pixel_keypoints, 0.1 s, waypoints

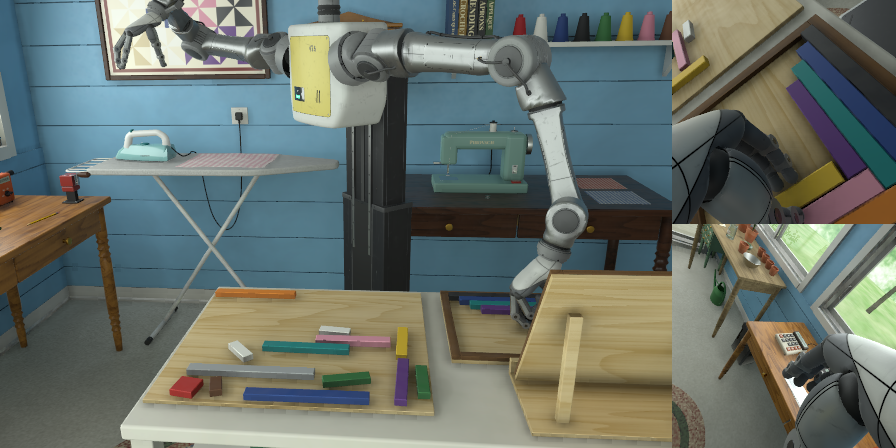R -569 -474 1651, 1 95 32, -84 18 -51, 104, tips 9 -10 133, 25 112 135, 7 113 135, -11 113 131. L 438 201 1195, 39 89 25, 92 -35 -19, 23, tips 15 -31 134, 26 -70 136, 7 -71 135, -11 -45 65. Base. Camera 604, -2 -95 -31

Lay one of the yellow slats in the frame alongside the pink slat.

R303195500329259500286261500 L690566499717633498695644499t500503500i500496500m500498500r500501504 B500500500
